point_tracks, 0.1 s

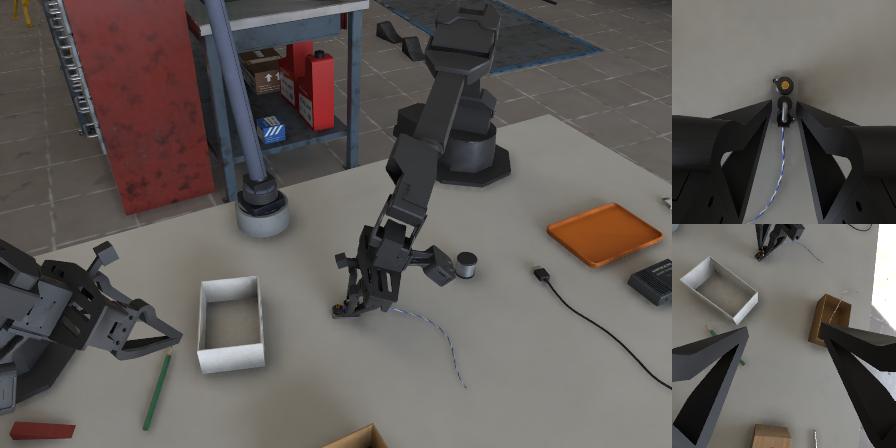R -189 107 581, 58 40 71, 69 21 -69, 66. L 27 127 878, -33 73 60, -1 -64 77, 22. Camera 1482, 0 -78 -62
0: (42.7, 289.8, 0.496)
1: (134.4, 313.1, 0.611)
2: (173.2, 341.1, 0.551)
10: (381.8, 250.6, 0.806)
11: (352.0, 294.0, 0.895)
12: (352.9, 314.2, 0.862)

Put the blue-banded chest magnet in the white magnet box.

0: (44.1, 289.2, 0.497)
1: (135.1, 312.9, 0.611)
2: (174.4, 340.2, 0.552)
10: (381.8, 250.6, 0.806)
11: (352.0, 293.3, 0.896)
12: (352.9, 315.0, 0.861)
